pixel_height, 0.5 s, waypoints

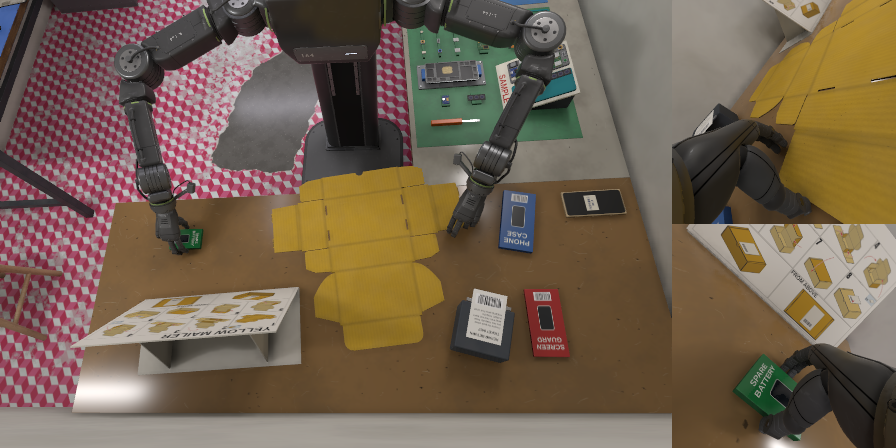R -541 1075 413, 0 100 0, 1 0 -100, 58, tips 13 5 105, 20 75 106, 5 75 105, -9 35 47, -18 35 43. L 213 1077 436, 0 100 -2, 50 2 87, 65, tips 13 -1 105, 20 -78 105, 5 -79 106, -8 -34 56, -18 -33 50. Base. Camera 1089, -10 92 38, 99 11 0

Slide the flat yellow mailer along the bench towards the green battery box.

R187229055500492500522t500486499i500512499m500512500r500499507l500499506 L444212007500491501497t506497501i500500500m501500500r500500500l500500500 B500500500
